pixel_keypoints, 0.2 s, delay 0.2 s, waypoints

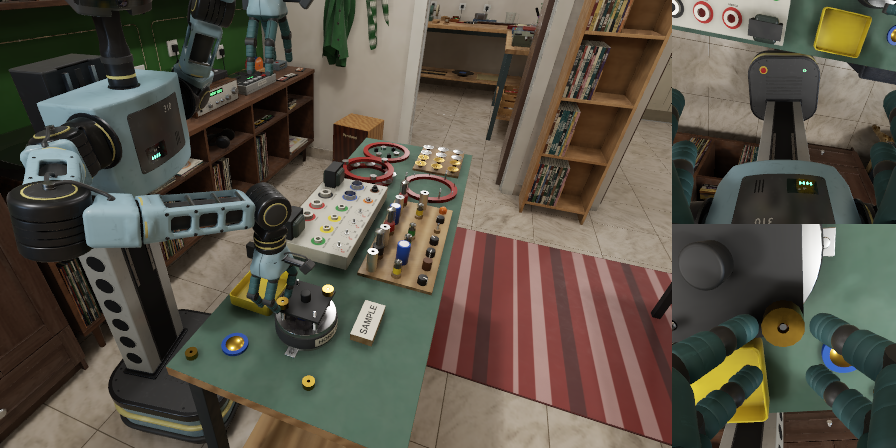R -127 152 802, -3 83 55, -41 50 -77, 29, tips 18 -22 131, 19 23 131, -19 22 131, -19 -22 131. L -134 -337 800, -3 83 56, -19 55 -82, 112, tips 19 66 131, 19 -66 131, -19 -66 131, -19 66 131. Base. Camera 680, 3 -83 -56

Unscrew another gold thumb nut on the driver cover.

R443534512455602491437603532t500506500i500495500m500494500r500506500 L430157500423266499444247500 B500500500
